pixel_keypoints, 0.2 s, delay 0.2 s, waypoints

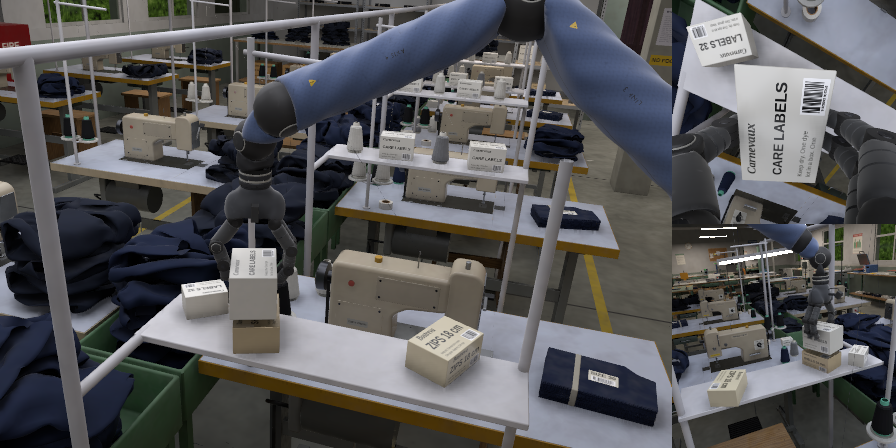R -158 91 1129, -6 92 38, 99 1 12, 83, tips 0 -56 177, 15 50 178, -15 50 178. Camera 670, 5 -92 -38

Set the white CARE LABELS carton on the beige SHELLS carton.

R421486503397571504443571502t500521498i500482498m500482498
